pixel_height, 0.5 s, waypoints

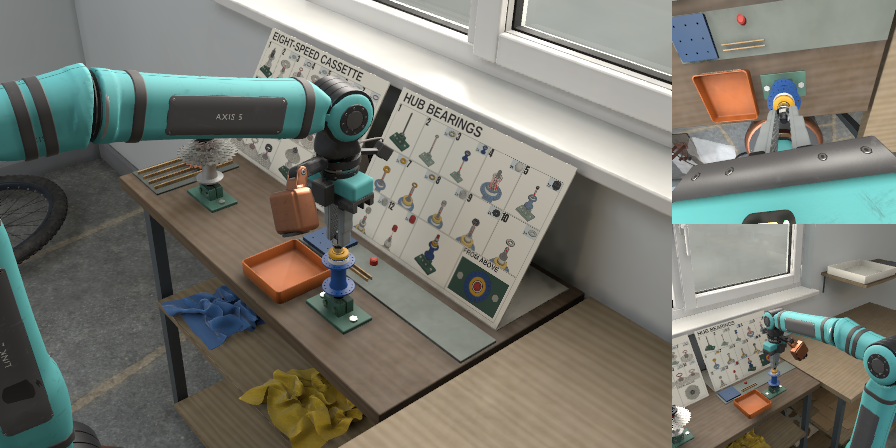R 2 711 1075, 0 100 0, 70 0 -71, 16. Camera 873, 0 54 84, 100 0 0

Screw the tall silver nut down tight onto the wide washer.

R337234162500499500515
